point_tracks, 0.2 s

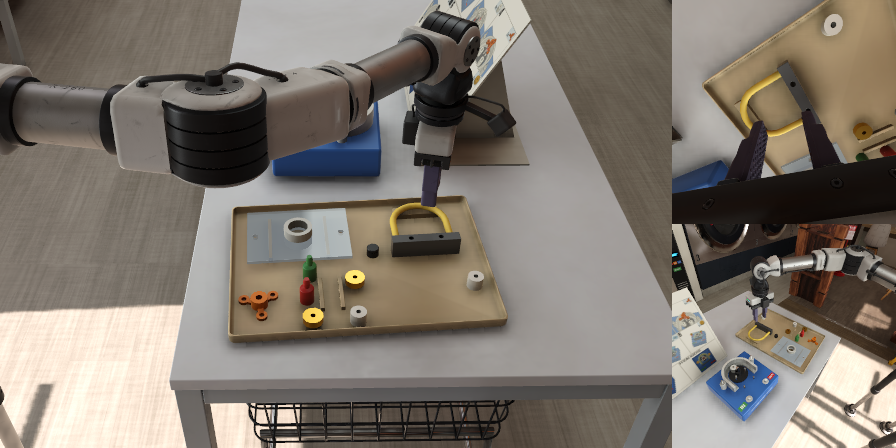R 135 -51 1068, -1 76 64, -22 63 -75, 37. Base. Camera 750, 0 -77 -64
0: (438.4, 114.2, 0.990)
1: (432.5, 175.1, 1.089)
2: (427.6, 199.1, 1.046)
base: (0.000, 0.000, 0.000)

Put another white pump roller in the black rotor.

0: (457.6, 144.8, 0.961)
1: (450.9, 204.7, 1.060)
2: (444.4, 230.3, 1.017)
